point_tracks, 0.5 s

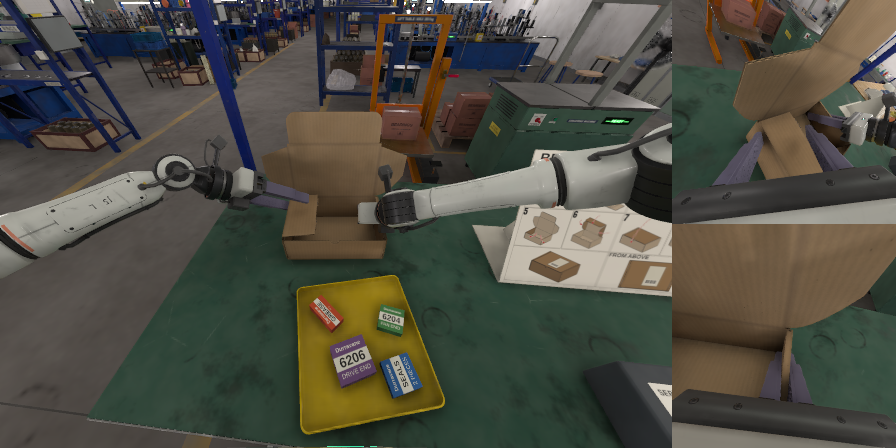R 116 -20 661, 0 3 100, 100 -1 0, 9. L -111 -58 586, 71 13 69, 70 -14 -70, 78. Base. Head 0 46. Camera 484, 0 -70 -72
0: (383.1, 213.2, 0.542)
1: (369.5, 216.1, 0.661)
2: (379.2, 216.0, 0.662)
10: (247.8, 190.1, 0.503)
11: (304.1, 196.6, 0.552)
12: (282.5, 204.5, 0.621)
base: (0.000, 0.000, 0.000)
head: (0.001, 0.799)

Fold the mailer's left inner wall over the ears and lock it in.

0: (382.8, 213.2, 0.545)
1: (371.0, 216.5, 0.665)
2: (377.8, 216.4, 0.665)
10: (250.7, 191.0, 0.506)
11: (304.5, 198.4, 0.565)
12: (283.2, 204.8, 0.624)
head: (0.000, 0.797)
